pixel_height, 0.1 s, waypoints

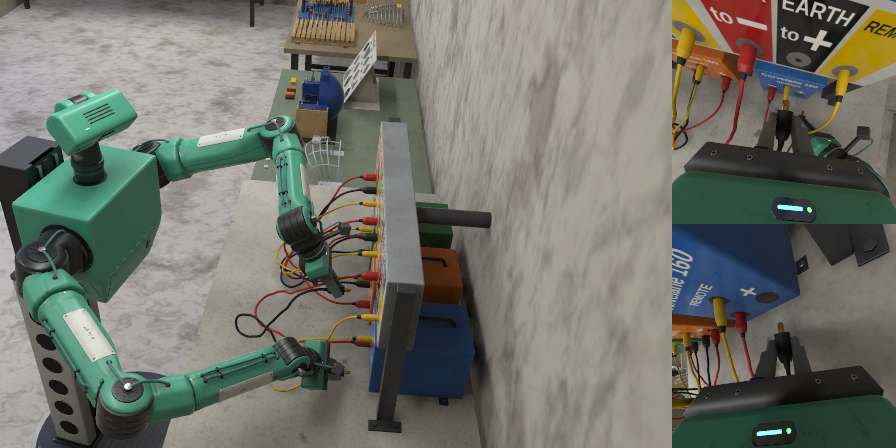R 81 1231 1108, 54 70 46, -4 57 -82, 21. L 70 1024 1183, 49 87 1, 1 1 -100, 22. Base. Camera 1287, 4 58 82, 100 -7 0

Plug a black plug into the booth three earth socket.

R340367042497503500479 L346290261500505499478 B500500500
